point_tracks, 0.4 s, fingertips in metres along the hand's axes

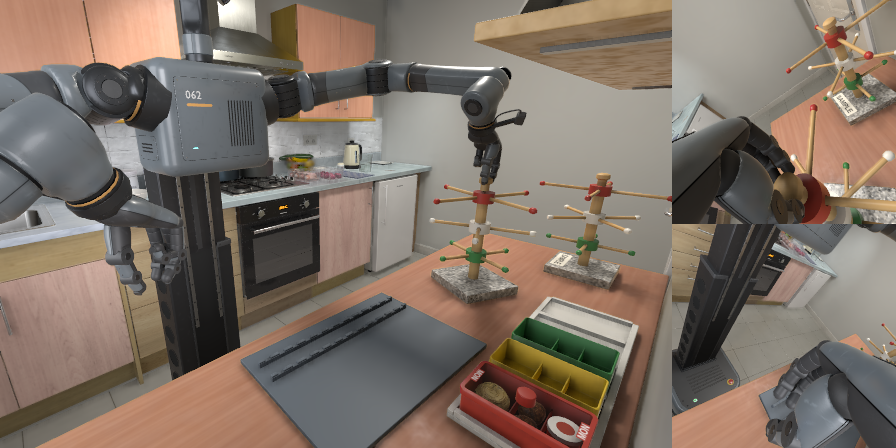R -264 76 481, -1 96 30, 29 -28 91, 22, tips 17 28 123, 25 67 125, 6 66 125, -13 40 66. L 405 -124 911, -2 96 30, -58 23 -78, 27, tips 17 -23 124, 25 -66 125, 6 -67 125, -13 -40 66. Base. Camera 474, 0 -95 -30
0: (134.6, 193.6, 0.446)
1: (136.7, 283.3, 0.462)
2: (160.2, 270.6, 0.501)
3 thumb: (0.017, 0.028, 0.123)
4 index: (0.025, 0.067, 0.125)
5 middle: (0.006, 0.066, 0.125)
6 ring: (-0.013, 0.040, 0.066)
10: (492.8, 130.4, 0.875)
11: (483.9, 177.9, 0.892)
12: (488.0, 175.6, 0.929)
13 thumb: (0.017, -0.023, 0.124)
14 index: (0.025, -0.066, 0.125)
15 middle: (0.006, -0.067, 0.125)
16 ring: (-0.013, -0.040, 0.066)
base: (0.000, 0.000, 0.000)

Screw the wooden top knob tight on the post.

0: (133.9, 193.7, 0.446)
1: (136.1, 283.4, 0.462)
2: (159.6, 270.7, 0.500)
3 thumb: (0.017, 0.027, 0.124)
10: (492.1, 130.2, 0.874)
11: (481.0, 177.0, 0.904)
12: (489.8, 176.5, 0.914)
13 thumb: (0.019, -0.047, 0.117)
14 index: (0.024, -0.052, 0.120)
15 middle: (0.006, -0.056, 0.121)
16 ring: (-0.013, -0.041, 0.061)
